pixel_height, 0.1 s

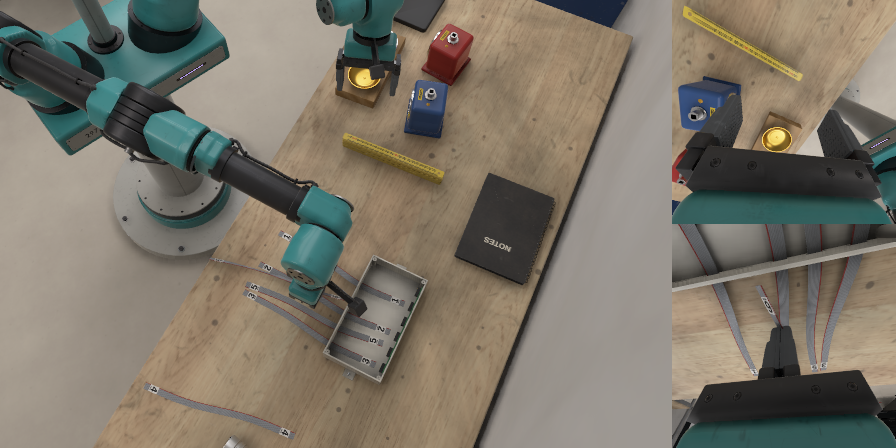R -44 1099 328, -1 100 1, -45 1 -90, 0. L 60 972 714, -4 95 -31, -99 -1 12, 94. Camera 1144, 0 92 39, 100 0 0

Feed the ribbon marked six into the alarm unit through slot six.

R315289024500500500500 L366082172
